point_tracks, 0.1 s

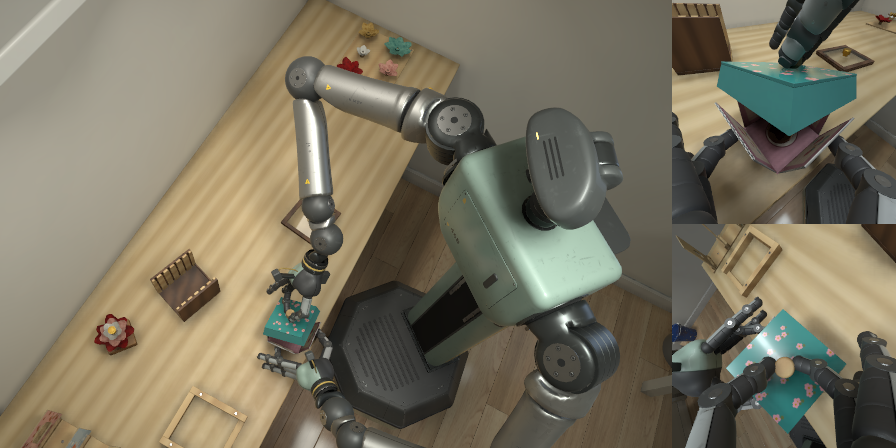R -114 220 1389, -40 80 45, -44 -60 67, 15, tips 0 -17 144, 23 82 144, 0 16 146, -23 84 143. L -95 305 1426, -42 -54 73, 90 -34 27, 94, tips 0 57 145, 23 -103 129, 0 -55 147, -23 -99 133. Base. Camera 1494, 12 -40 -91
0: (307.3, 274.9, 1.334)
1: (292.0, 316.2, 1.377)
2: (286.6, 306.4, 1.400)
3: (0.000, -0.017, 0.144)
4: (0.023, 0.082, 0.144)
5: (0.000, 0.016, 0.146)
6: (-0.023, 0.084, 0.143)
10: (316.4, 376.8, 1.337)
11: (318.4, 333.5, 1.441)
12: (277.3, 351.0, 1.410)
13: (0.000, 0.057, 0.145)
14: (0.023, -0.103, 0.129)
15: (0.000, -0.055, 0.147)
16: (-0.023, -0.099, 0.133)
base: (0.000, 0.000, 0.000)

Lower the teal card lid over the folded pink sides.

0: (307.8, 276.5, 1.333)
1: (291.4, 315.7, 1.380)
2: (288.2, 310.0, 1.394)
3: (0.000, -0.002, 0.138)
5: (0.000, -0.007, 0.136)
6: (-0.023, 0.088, 0.141)
10: (314.8, 373.4, 1.339)
11: (317.0, 330.3, 1.442)
12: (275.8, 347.8, 1.412)
15: (0.000, -0.056, 0.147)
16: (-0.023, -0.103, 0.128)
